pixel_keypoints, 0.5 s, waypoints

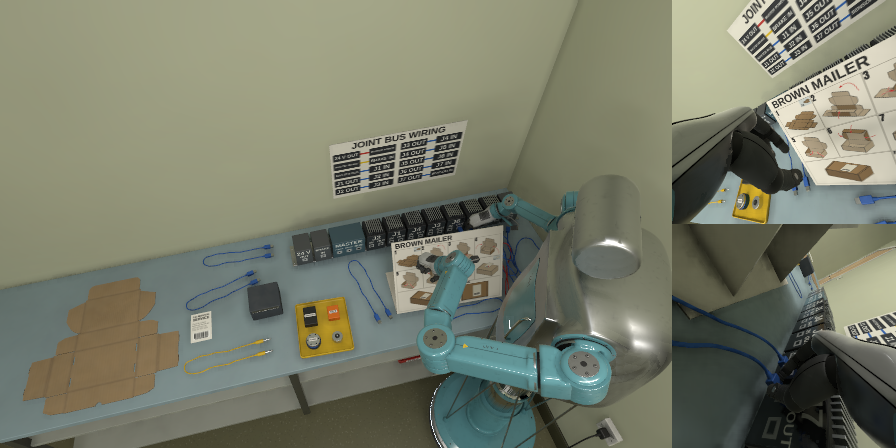R 583 17 1810, -8 34 94, -98 14 -14, 2, tips 19 35 123, 16 58 125, 6 45 63. L 309 171 1413, 6 63 78, 63 58 -52, 17, tips 15 -25 124, 15 -69 125, 7 -43 74. Base. Camera 1492, -5 -63 -78

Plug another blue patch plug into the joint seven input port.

R643487504633501504632501505t502536481i509462476m500500500 L594543501593577503587570499t500500500i500500500m500500500 B500500500
